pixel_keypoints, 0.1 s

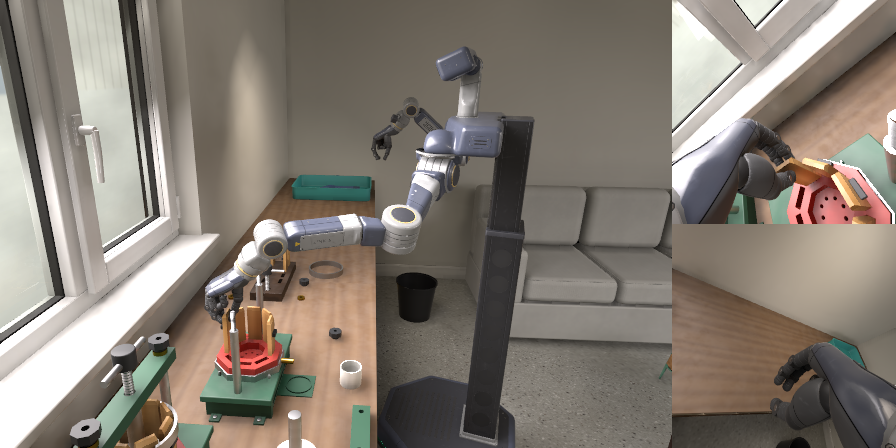R 192 -284 1934, -1 95 31, -87 -16 47, 16, tips 15 31 124, 23 63 126, 6 62 126, -10 40 66, -22 39 59. L -260 219 1085, -3 95 31, 99 6 -9, 5, tips 15 -37 124, 24 -57 125, 6 -57 125, -10 -43 56, -22 -41 51. Base. Camera 735, 1 -95 -31

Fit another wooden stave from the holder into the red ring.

R545356500547399502541398498t500500500i500499499m500500500r500500500l501500500 L388572503395640503387639502t502485495i499508497m500507497r500501500l500500500 B500500500
